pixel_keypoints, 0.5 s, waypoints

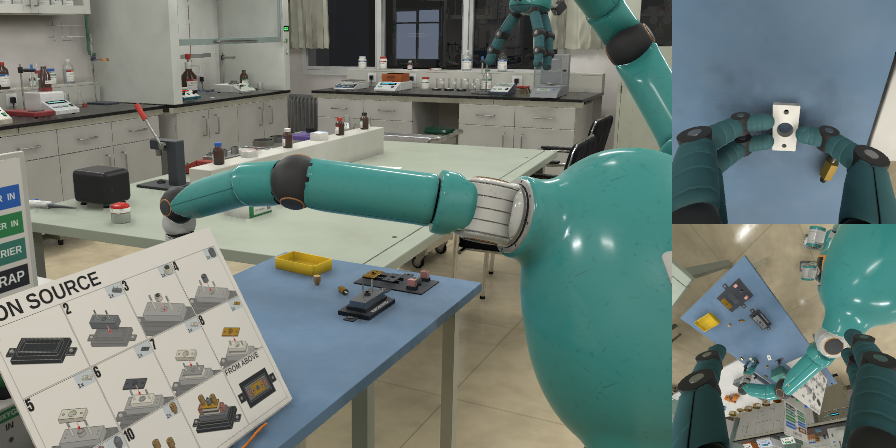R 343 -314 1484, -22 97 12, 48 22 -85, 126, tips 0 -75 146, 12 74 147, -12 74 147. L -304 190 1570, 0 97 24, -82 -13 55, 20, tips 0 20 129, 12 -17 130, -12 -17 130. Base. Camera 567, -1 -97 -24

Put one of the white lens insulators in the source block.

R693159500m500500500 L345521493344605491353609496t500496498i500502500m500502499 B500500500
